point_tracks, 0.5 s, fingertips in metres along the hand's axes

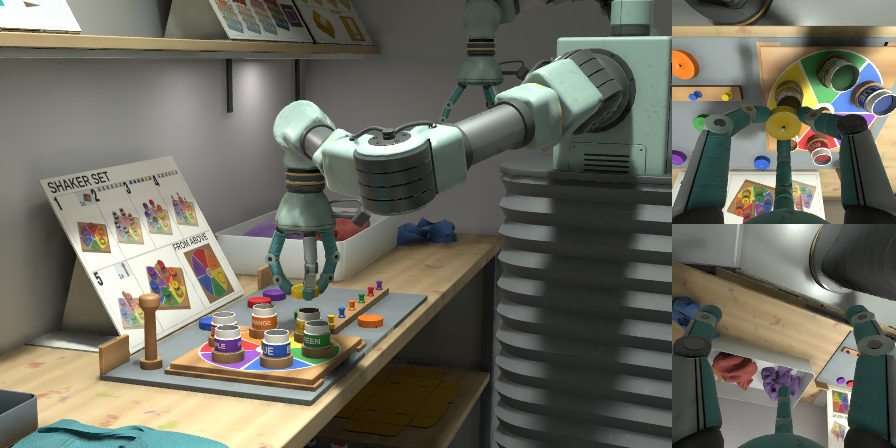R 303 -203 2086, 0 99 16, -50 14 -86, 142, tips 0 -82 147, 71 41 147, -71 41 147. L -46 97 1507, 0 99 17, 19 17 -97, 36, tips 0 25 146, 22 -13 146, -23 -14 146. Base. Camera 447, 0 -99 -16
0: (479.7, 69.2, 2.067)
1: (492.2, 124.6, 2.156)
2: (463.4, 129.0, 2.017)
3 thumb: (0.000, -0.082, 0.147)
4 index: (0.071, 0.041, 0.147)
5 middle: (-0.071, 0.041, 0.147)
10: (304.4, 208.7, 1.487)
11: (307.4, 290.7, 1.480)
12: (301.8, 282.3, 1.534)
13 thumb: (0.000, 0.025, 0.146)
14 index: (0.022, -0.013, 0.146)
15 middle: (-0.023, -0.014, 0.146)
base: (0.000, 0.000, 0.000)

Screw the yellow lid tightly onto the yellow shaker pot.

0: (479.3, 69.4, 2.068)
1: (491.9, 124.7, 2.156)
2: (463.1, 129.1, 2.018)
10: (307.7, 216.2, 1.479)
11: (315.7, 296.9, 1.482)
12: (300.8, 291.8, 1.515)
13 thumb: (0.000, 0.014, 0.142)
14 index: (0.008, -0.005, 0.139)
15 middle: (-0.008, -0.005, 0.139)
